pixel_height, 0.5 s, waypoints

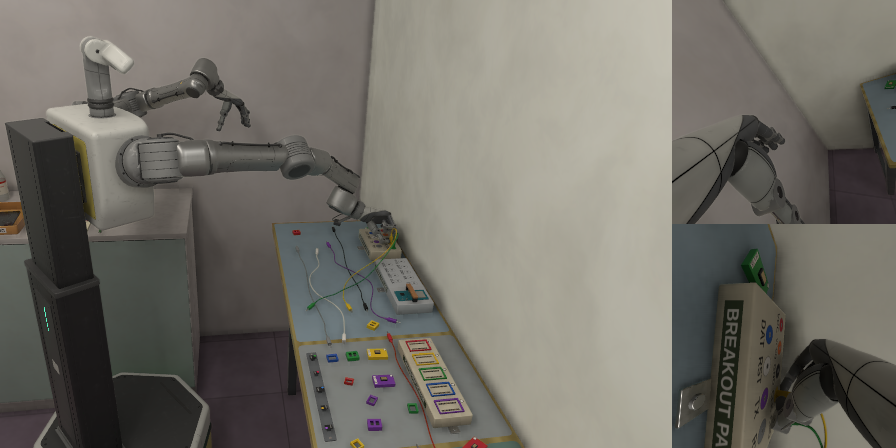R 241 857 1710, 57 60 -56, 73 -5 68, 2, tips 17 37 122, 20 61 123, 7 49 68, -11 47 60. L -354 566 2030, 0 100 0, -71 0 -71, 104, tips 9 10 133, 25 -112 135, 7 -113 135, -11 -113 131. Base. Camera 901, 2 42 91, 100 -5 0

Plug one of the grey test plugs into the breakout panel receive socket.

R380218113520505511503t500498500i499505501m500498507r500498506 L233125335 B500500500
